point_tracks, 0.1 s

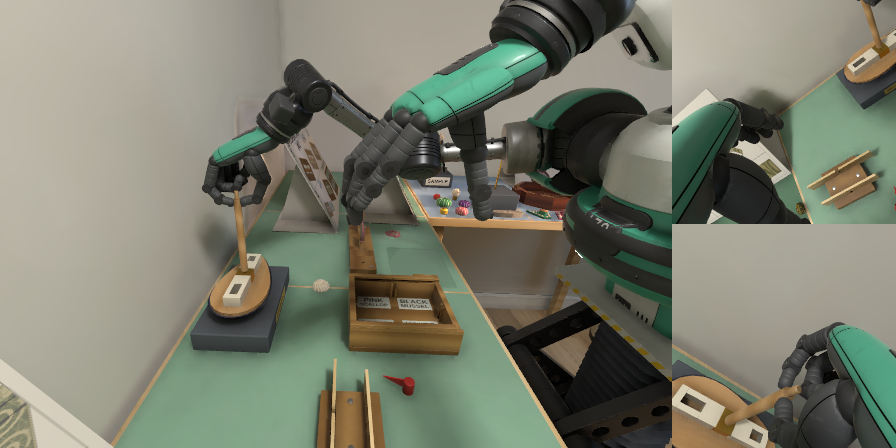R -164 -28 526, -9 91 41, -100 -9 -2, 1, tips 16 34 107, 21 56 108, 6 44 73, -10 41 65, -22 40 58. L 77 -17 294, -3 91 41, 100 4 -2, 96, tips 15 12 123, 21 -106 124, 4 -106 125, -13 -107 122, -28 -104 102. Camera 406, 3 -91 -41
0: (233.3, 131.9, 0.477)
1: (242.3, 206.8, 0.526)
2: (229.7, 205.6, 0.525)
3: (0.016, 0.034, 0.107)
4: (0.021, 0.056, 0.108)
5: (0.006, 0.044, 0.073)
6: (-0.010, 0.041, 0.065)
7: (-0.022, 0.040, 0.058)
10: (439.0, 59.3, 0.244)
11: (481.2, 207.3, 0.293)
12: (355.4, 202.8, 0.294)
13: (0.015, 0.012, 0.123)
14: (0.021, -0.106, 0.124)
15: (0.004, -0.106, 0.125)
16: (-0.013, -0.107, 0.122)
17: (-0.028, -0.104, 0.102)

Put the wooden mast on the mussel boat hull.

0: (233.0, 132.3, 0.477)
1: (241.9, 207.2, 0.526)
2: (229.8, 206.1, 0.525)
3: (0.020, 0.041, 0.104)
4: (0.019, 0.051, 0.105)
6: (-0.010, 0.041, 0.064)
7: (-0.022, 0.040, 0.057)
10: (439.3, 59.0, 0.244)
11: (481.4, 207.2, 0.292)
12: (355.4, 202.7, 0.294)
